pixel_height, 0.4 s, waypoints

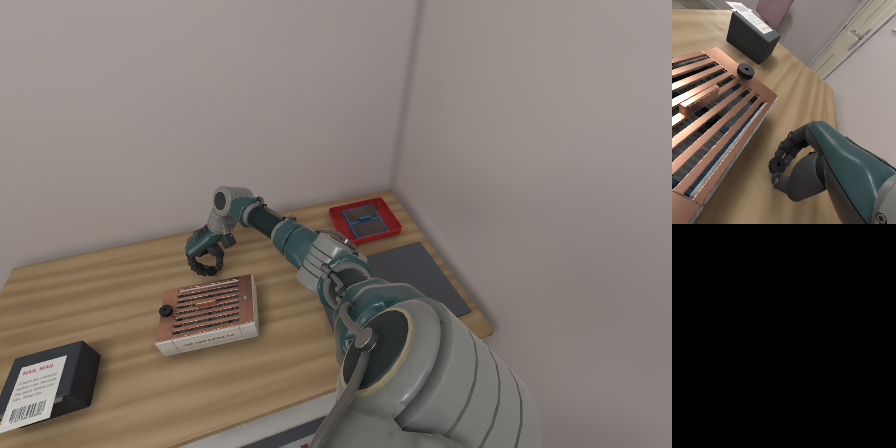R -333 658 513, 1 100 -1, -97 1 -25, 17, tips 15 29 124, 24 64 126, 7 59 125, -10 40 59, -21 40 54. Base. Head -64 44. Camera 692, 0 69 72, 100 0 0

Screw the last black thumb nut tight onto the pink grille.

R207258080500460500485t503517495i498491497m500493497r500501498l500501498 B500500500
